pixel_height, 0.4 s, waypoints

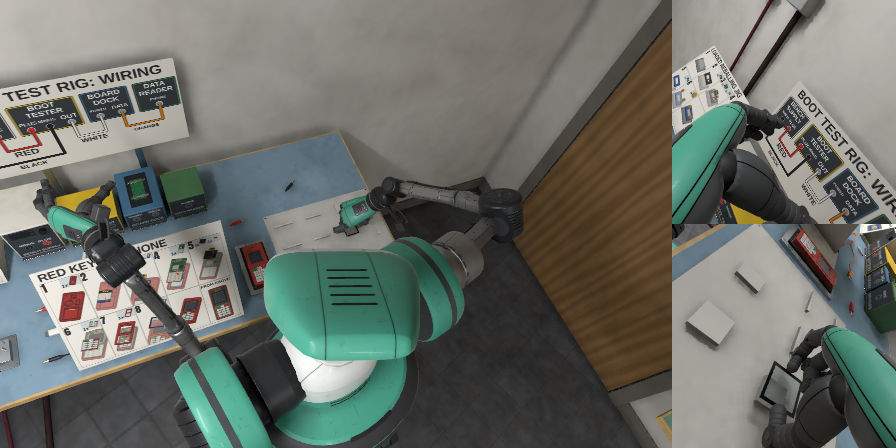R 191 1309 749, -4 99 15, -93 1 -38, 23, tips 17 20 107, 17 72 108, 6 44 65, -10 40 58, -21 39 52. L -406 866 556, -12 27 96, 99 4 11, 96, tips 15 12 123, 21 -106 124, 4 -106 125, -13 -107 122, -28 -104 102. Base. Camera 1326, 10 86 50, 99 -11 0

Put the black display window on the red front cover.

R319235029494501498485t500505499i501494498m500501498r500503499l501501499 L077185460 B500500500
